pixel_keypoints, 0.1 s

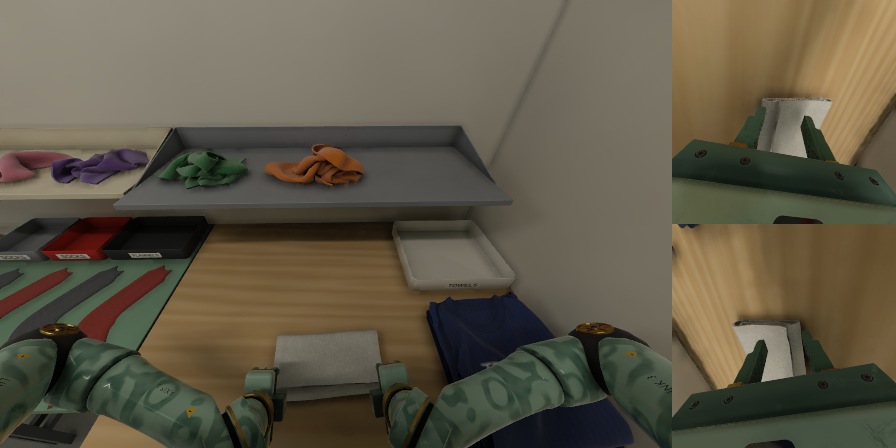R 105 352 494, -4 36 93, 12 93 -36, 49. L -138 358 485, -2 36 93, 0 -93 36, 50. Base. Head 0 40. Camera 639, 0 -77 -64

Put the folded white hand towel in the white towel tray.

R565762486542704490553763486 L416775483437716485431769488 B500500500
